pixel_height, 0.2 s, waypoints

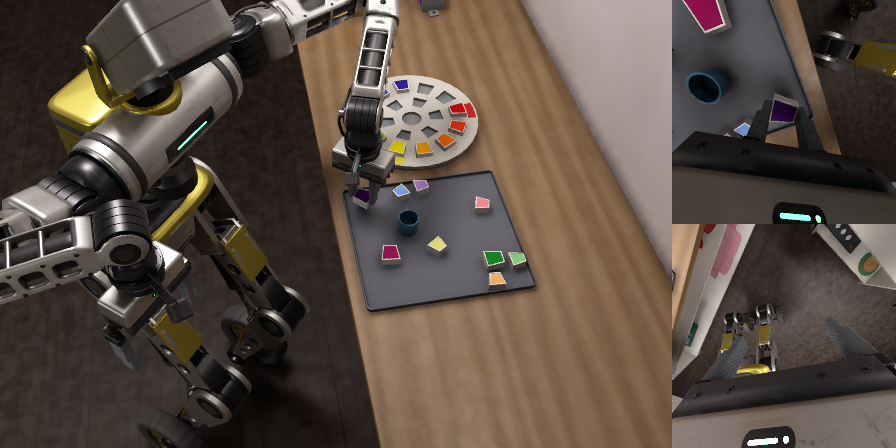R -262 880 531, 0 100 0, -52 0 -85, 110. L 25 1121 974, 0 100 0, -88 0 47, 33. Base. Camera 1172, -2 78 63, 100 3 0

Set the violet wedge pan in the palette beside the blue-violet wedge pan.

R158326292 L367178067500487500496 B500500500
